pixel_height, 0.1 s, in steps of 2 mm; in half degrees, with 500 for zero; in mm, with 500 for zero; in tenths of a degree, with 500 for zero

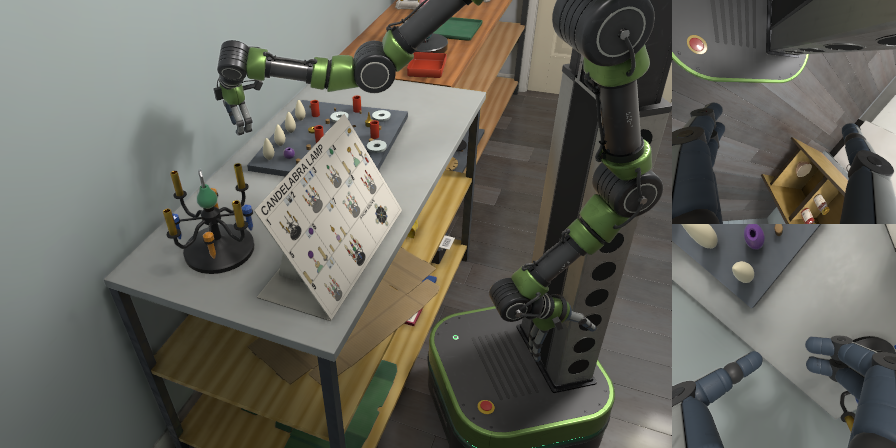R -329 840 1498, 0 100 0, 47 0 -88, 42, tips 0 -30 130, 12 29 131, -12 29 131. L 464 1199 1003, 39 92 7, 91 -39 17, 126, tips 0 75 145, 12 -74 147, -12 -74 147. Base. Camera 1810, -5 62 78, 100 7 0

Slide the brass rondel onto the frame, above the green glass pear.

R251122476500525500502t500499500i500501500m500501500 L562339306 B500500500
